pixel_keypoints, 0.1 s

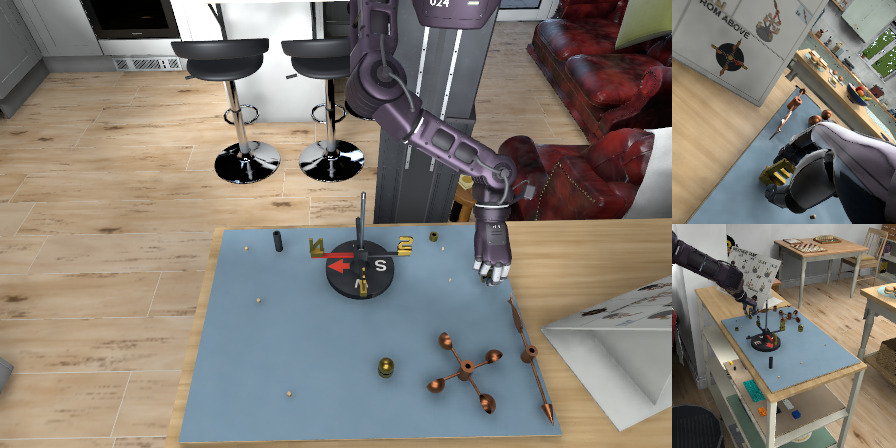R 303 94 828, 2 67 74, 2 74 -67, 19, tips 13 23 104, 20 55 105, 5 55 105, -8 34 55, -18 33 50. Base. Camera 721, -1 -67 -74

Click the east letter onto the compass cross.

R669510500649560498654580502t500505500i500495500m500495500r500500500l500500500 B500500500
